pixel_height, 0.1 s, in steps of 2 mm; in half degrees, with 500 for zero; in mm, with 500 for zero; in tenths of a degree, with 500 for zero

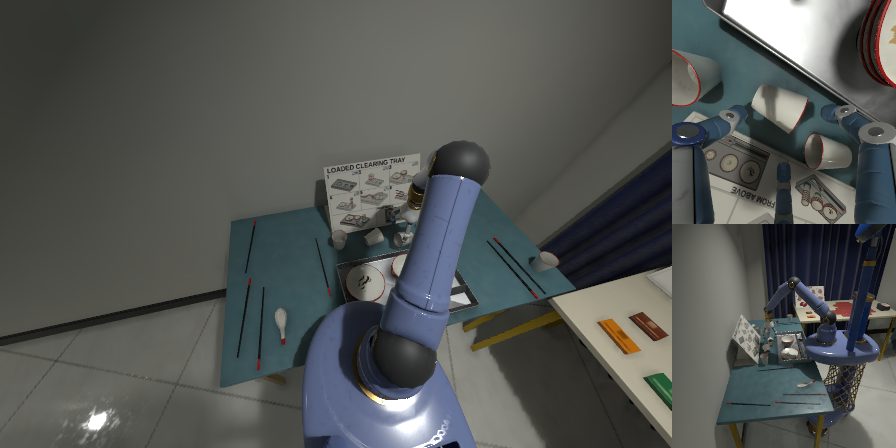R 281 725 556, 1 100 3, -97 2 -26, 90, tips 0 -53 147, 46 26 147, -46 26 147. Base. Camera 1600, 0 78 63, 100 0 0

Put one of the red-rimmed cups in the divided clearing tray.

R406229436496486500501t500499500i500500500m500500500 B500500500
